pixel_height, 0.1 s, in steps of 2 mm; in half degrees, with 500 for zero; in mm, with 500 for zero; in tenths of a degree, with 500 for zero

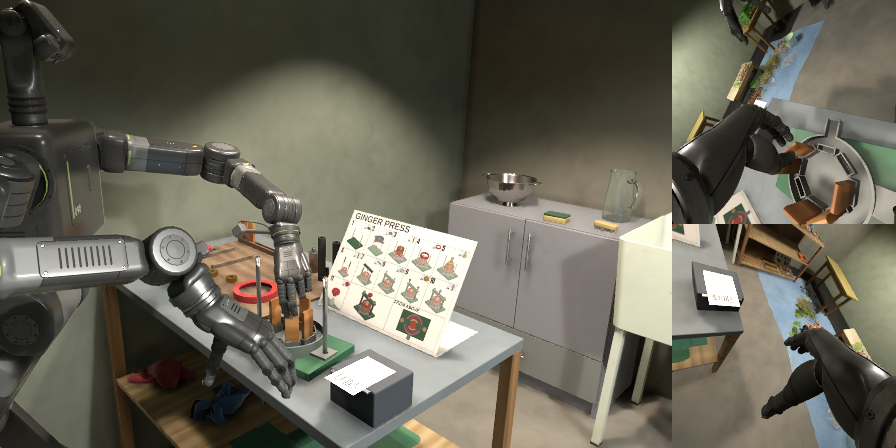R -125 445 703, 0 100 0, 100 0 -4, 96, tips 15 -12 123, 21 106 124, 4 106 125, -13 107 122, -28 104 102. L -94 508 1081, 14 99 0, -12 2 99, 13, tips 15 -32 125, 24 -60 126, 7 -60 126, -10 -43 56, -22 -41 51. Base. Camera 1434, 0 28 96, 100 -1 0

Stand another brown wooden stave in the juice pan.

R247378495500500500500t500500500 L288287483500494500511t500504500i499494500m500494500r500502507l501502506 B500500500
